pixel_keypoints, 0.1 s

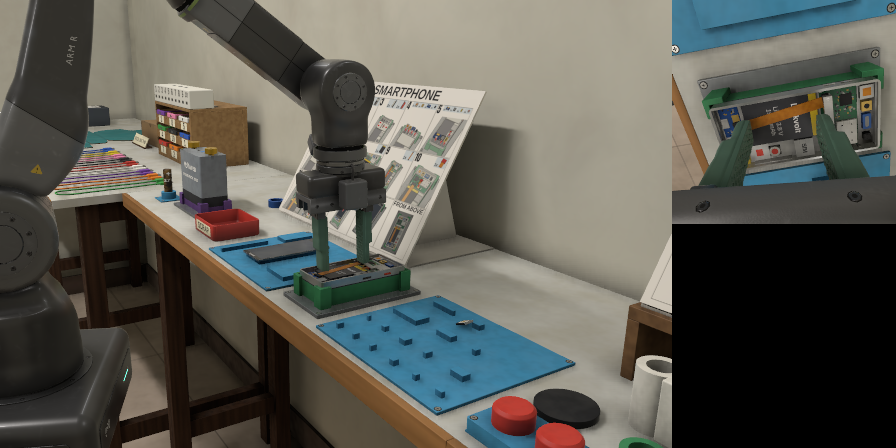R 10 45 889, 3 96 28, 90 -15 42, 50. Camera 333, 0 -96 -27

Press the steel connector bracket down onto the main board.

R504423502477559498533543505
